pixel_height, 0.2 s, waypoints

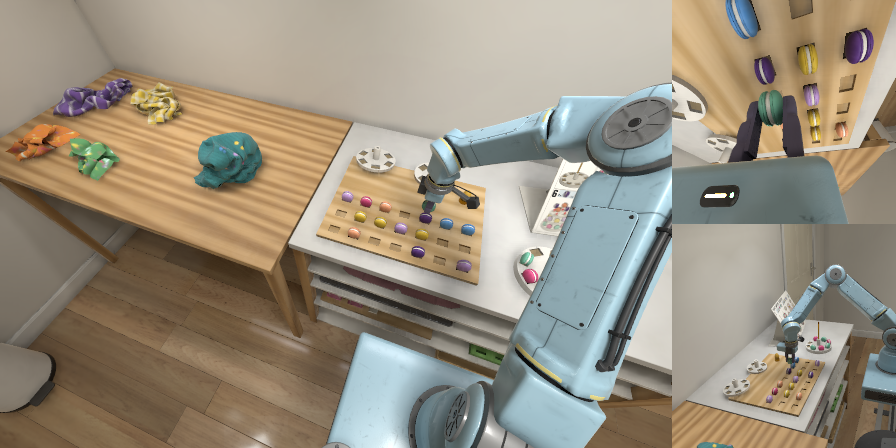R 254 611 483, 0 100 0, -38 0 -93, 24. Base. Camera 712, 0 82 57, 100 0 0

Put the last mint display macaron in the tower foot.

R451207108500505499494 B500500500
